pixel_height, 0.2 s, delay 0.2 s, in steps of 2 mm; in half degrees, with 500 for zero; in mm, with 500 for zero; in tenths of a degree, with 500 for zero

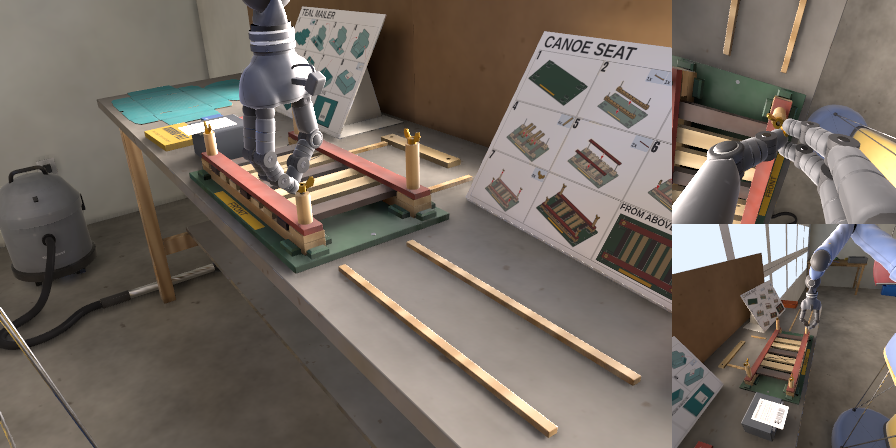R -92 299 791, 0 100 0, -73 -1 -68, 0, tips 0 -6 175, 15 7 177, -15 3 176. Base. Camera 1244, -3 43 90, 100 8 0

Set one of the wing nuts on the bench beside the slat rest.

R287169477500492500500t500509496i500490496m500494498 B500500500
